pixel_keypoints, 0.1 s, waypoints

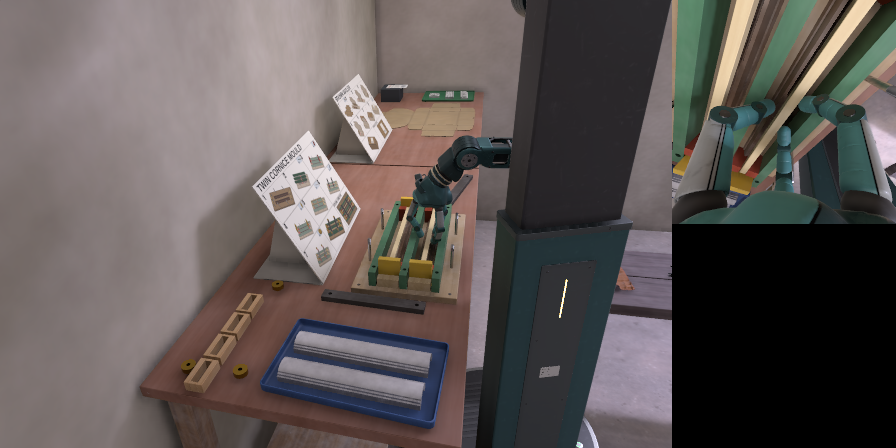R 247 25 1263, 2 88 48, 96 11 -24, 36, tips 0 -21 153, 25 14 152, -25 14 152. Base. Camera 701, -8 -88 -47

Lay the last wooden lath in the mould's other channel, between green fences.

R595440493574500497609506489t500470499i516508500m484509500 B500500500
